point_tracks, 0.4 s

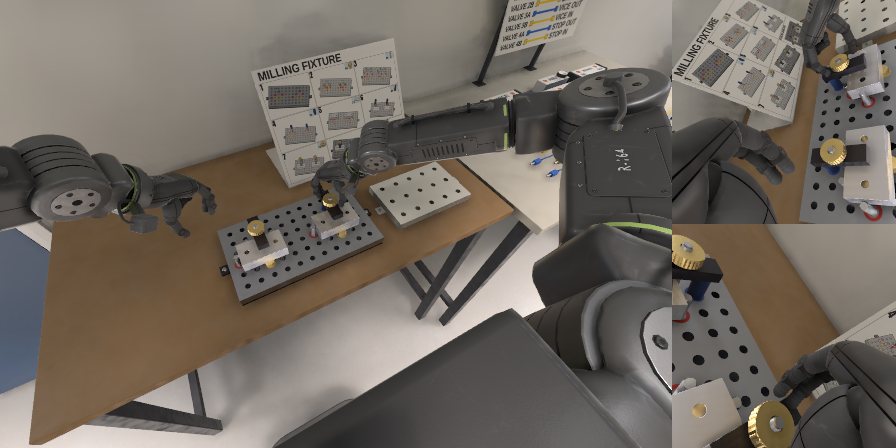R -13 -61 667, 0 62 79, -82 -45 35, 46, tips 13 10 105, 20 68 105, 5 68 105, -8 33 55, -18 33 50. L -240 -7 495, -1 61 79, -41 72 -56, 44, tips 12 -11 104, 20 -68 105, 5 -68 106, -8 -34 56, -18 -33 50. Base. Camera 587, 0 -61 -79
0: (328.4, 155.2, 0.573)
1: (341.2, 202.7, 0.655)
2: (318.1, 190.8, 0.679)
3: (0.013, 0.010, 0.105)
4: (0.020, 0.068, 0.105)
5: (0.005, 0.068, 0.105)
6: (-0.008, 0.033, 0.055)
7: (-0.018, 0.033, 0.050)
10: (162.9, 165.5, 0.400)
11: (182.4, 232.8, 0.477)
12: (207.7, 206.1, 0.513)
13: (0.012, -0.011, 0.104)
14: (0.020, -0.068, 0.105)
15: (0.005, -0.068, 0.106)
16: (-0.008, -0.034, 0.056)
17: (-0.018, -0.033, 0.050)
base: (0.000, 0.000, 0.000)

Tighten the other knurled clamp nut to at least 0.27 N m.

0: (328.5, 157.1, 0.577)
1: (340.6, 203.8, 0.660)
2: (318.8, 192.5, 0.683)
3: (0.013, 0.013, 0.105)
4: (0.020, 0.066, 0.105)
5: (0.005, 0.066, 0.105)
6: (-0.008, 0.034, 0.056)
7: (-0.018, 0.032, 0.050)
15: (0.005, -0.068, 0.105)
